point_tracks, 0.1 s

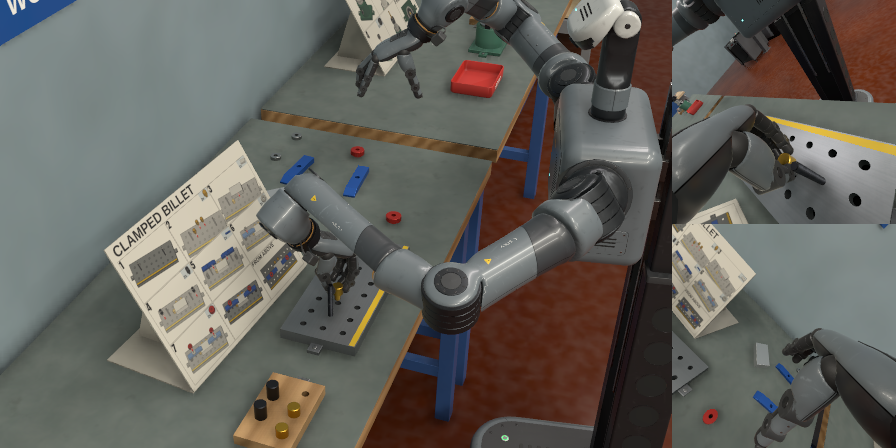R 112 -279 1940, 1 83 56, -98 -9 15, 96, tips 17 -13 122, 29 106 124, 6 107 125, -18 107 121. L 3 119 1782, 2 82 57, -83 33 -45, 13, tips 17 -33 123, 25 -61 125, 6 -63 124, -13 -57 121. Camera 2025, -1 -83 -56
0: (390.2, 35.7, 1.873)
1: (416.4, 91.6, 1.931)
2: (361.3, 87.7, 1.949)
3: (0.017, -0.013, 0.122)
4: (0.029, 0.106, 0.124)
5: (0.006, 0.107, 0.125)
6: (-0.018, 0.107, 0.121)
10: (335.5, 234.0, 1.713)
11: (329.4, 287.9, 1.775)
12: (343.6, 281.7, 1.789)
13: (0.017, -0.033, 0.123)
14: (0.025, -0.061, 0.125)
15: (0.006, -0.063, 0.124)
16: (-0.013, -0.057, 0.121)

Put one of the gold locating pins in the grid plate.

0: (390.3, 35.6, 1.873)
1: (416.5, 91.6, 1.931)
2: (361.5, 87.7, 1.949)
10: (335.4, 233.6, 1.713)
11: (332.1, 286.4, 1.777)
12: (340.7, 282.6, 1.786)
13: (0.020, -0.049, 0.117)
14: (0.024, -0.050, 0.121)
15: (0.006, -0.055, 0.122)
